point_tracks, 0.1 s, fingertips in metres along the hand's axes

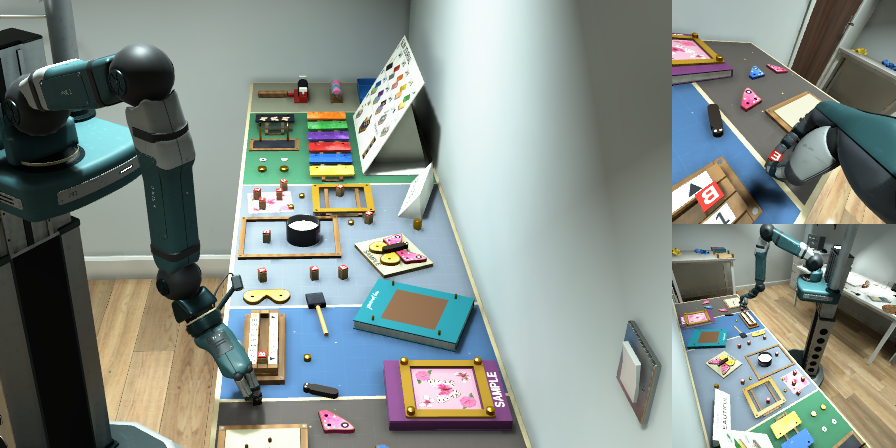R -144 292 1503, 32 75 58, 41 45 -79, 6, tips 15 30 125, 16 59 126, 6 44 74. Base. Camera 1017, 1 -87 -48
0: (226.1, 344.0, 1.433)
1: (250.5, 384.8, 1.513)
2: (255.6, 393.9, 1.492)
3 thumb: (0.015, 0.030, 0.125)
4 index: (0.016, 0.059, 0.126)
5 middle: (0.006, 0.044, 0.074)
base: (0.000, 0.000, 0.000)

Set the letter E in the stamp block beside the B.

0: (226.5, 343.6, 1.433)
1: (251.0, 385.5, 1.512)
2: (255.2, 393.0, 1.494)
3 thumb: (0.015, 0.032, 0.124)
4 index: (0.016, 0.057, 0.125)
